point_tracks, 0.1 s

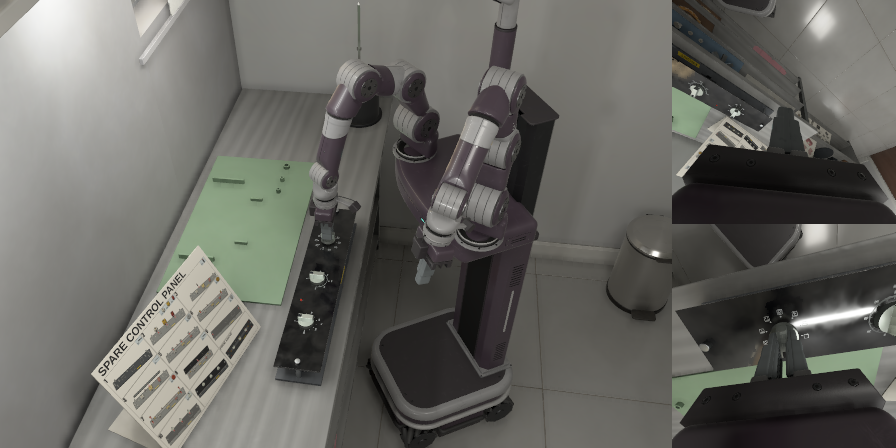R -24 27 1977, 3 71 70, -18 69 -70, 12. L 198 122 1544, -17 76 63, 35 64 -68, 0. Base. Camera 2309, -3 -72 -69
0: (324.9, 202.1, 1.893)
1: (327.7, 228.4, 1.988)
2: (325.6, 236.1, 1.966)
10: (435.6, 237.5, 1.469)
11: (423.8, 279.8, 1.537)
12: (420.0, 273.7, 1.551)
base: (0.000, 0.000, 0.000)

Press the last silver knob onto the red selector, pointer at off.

0: (325.2, 203.5, 1.897)
1: (327.7, 231.1, 1.988)
2: (326.4, 236.0, 1.974)
10: (435.9, 237.3, 1.469)
11: (424.1, 279.7, 1.537)
12: (420.3, 273.6, 1.551)
